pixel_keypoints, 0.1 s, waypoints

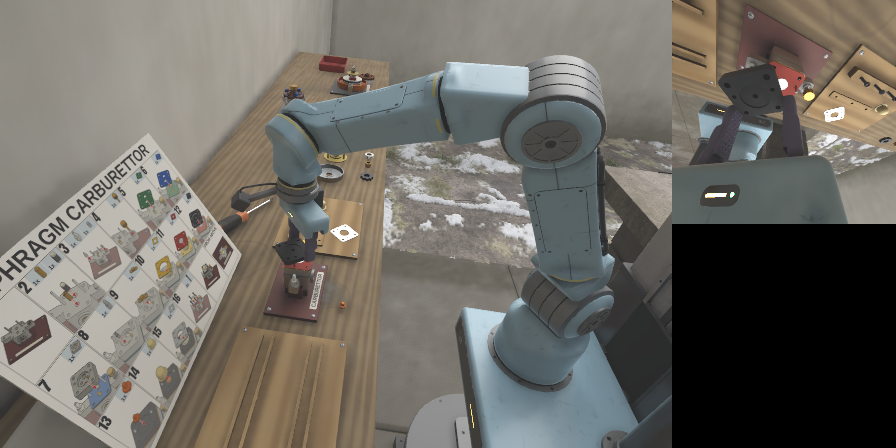R -72 20 696, -9 79 60, -50 -56 66, 50. Camera 579, 8 -79 -60

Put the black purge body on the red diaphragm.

R467424510469527508462494511
